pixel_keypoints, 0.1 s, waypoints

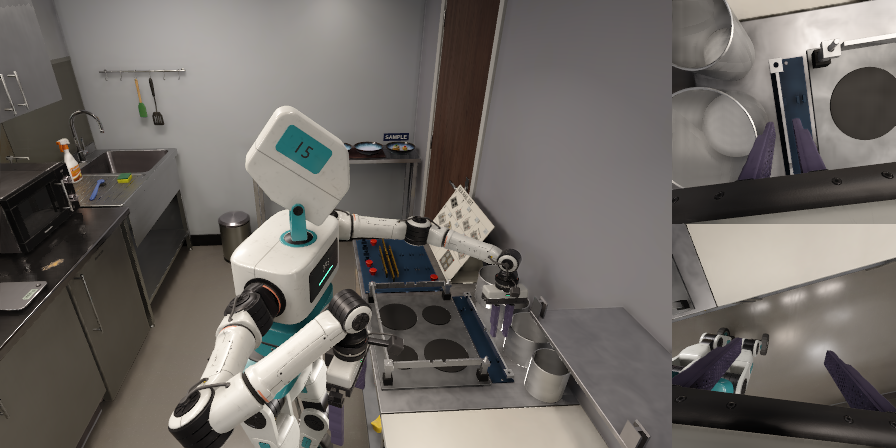R 27 381 846, 1 88 47, -35 45 -82, 128. L 537 356 1351, 1 94 33, -100 2 -4, 28. Base. Camera 1046, -1 -88 -47

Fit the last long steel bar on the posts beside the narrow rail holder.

R512711499 L665617504653665505667664505
